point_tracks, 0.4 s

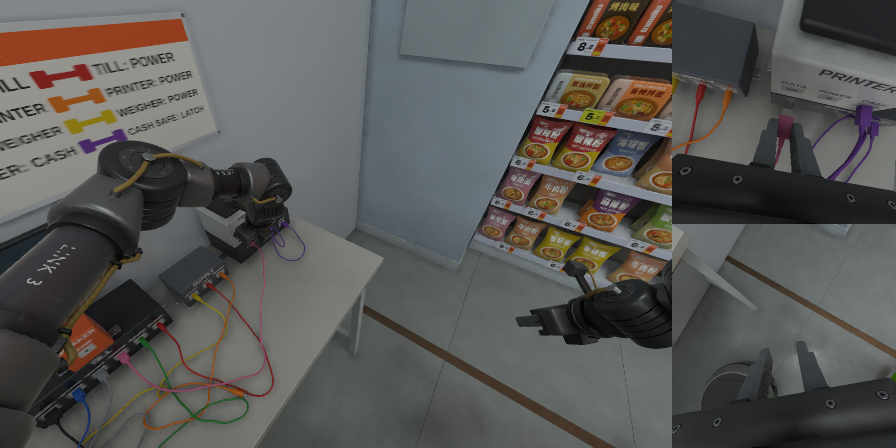R 428 211 570, -8 39 92, 98 -11 13, 30. L -259 50 783, -42 46 78, 56 -55 62, 16. Base. Head 0 42. Camera 688, 0 -74 -67
0: (581.7, 315.4, 0.460)
1: (519.6, 320.9, 0.567)
2: (539.8, 317.2, 0.573)
10: (256.6, 221.4, 0.689)
11: (253.8, 236.2, 0.794)
12: (244.8, 243.3, 0.772)
base: (0.000, 0.000, 0.000)
head: (0.000, 0.737)

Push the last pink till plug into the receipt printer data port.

0: (581.5, 315.4, 0.460)
1: (519.4, 320.8, 0.566)
2: (539.6, 317.1, 0.573)
10: (250.4, 218.3, 0.698)
11: (246.5, 234.7, 0.799)
12: (241.4, 238.6, 0.786)
